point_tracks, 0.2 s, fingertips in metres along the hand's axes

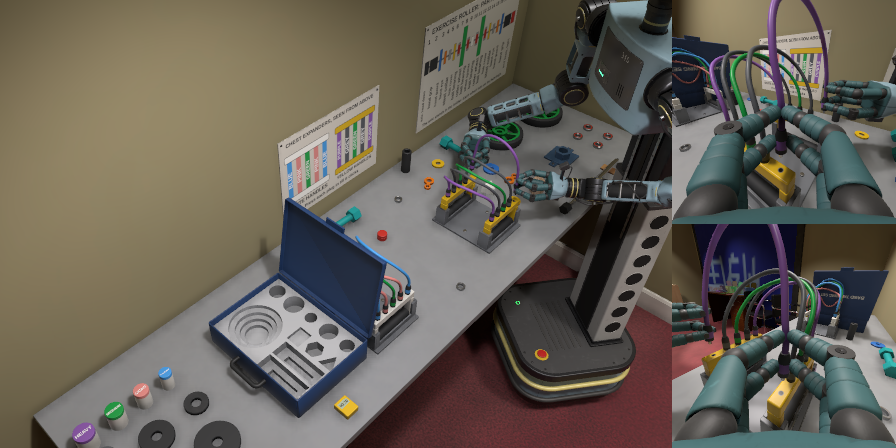R 429 -201 2079, -23 66 -71, -97 -20 13, 1, tips 18 -6 132, 19 11 132, -19 12 130, -19 -12 130. L 550 -121 1994, -99 -10 10, 13 -69 72, 0, tips 19 5 131, 19 -11 132, -19 -15 131, -19 9 131. Base. Camera 1447, 0 -73 -68
0: (475.9, 136.5, 2.165)
1: (476.1, 159.1, 2.078)
2: (469.3, 157.8, 2.081)
3 thumb: (0.018, -0.006, 0.132)
4 index: (0.019, 0.011, 0.132)
5 middle: (-0.019, 0.012, 0.130)
6 ring: (-0.019, -0.012, 0.130)
10: (560.2, 186.0, 1.982)
11: (518.8, 180.2, 2.001)
12: (519.3, 184.5, 1.987)
13 thumb: (0.019, 0.005, 0.131)
14 index: (0.019, -0.011, 0.132)
15 middle: (-0.019, -0.015, 0.131)
16 ring: (-0.019, 0.009, 0.131)
base: (0.000, 0.000, 0.000)

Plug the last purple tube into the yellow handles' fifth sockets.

0: (475.4, 139.8, 2.173)
1: (475.4, 162.6, 2.087)
2: (469.0, 161.4, 2.090)
3 thumb: (0.018, 0.022, 0.113)
4 index: (0.019, -0.029, 0.103)
5 middle: (-0.019, -0.025, 0.105)
6 ring: (-0.019, 0.024, 0.106)
10: (559.0, 188.3, 1.991)
11: (517.8, 183.0, 2.009)
12: (518.3, 187.3, 1.995)
13 thumb: (0.019, -0.023, 0.113)
14 index: (0.019, 0.030, 0.102)
15 middle: (-0.019, 0.025, 0.104)
16 ring: (-0.019, -0.029, 0.103)
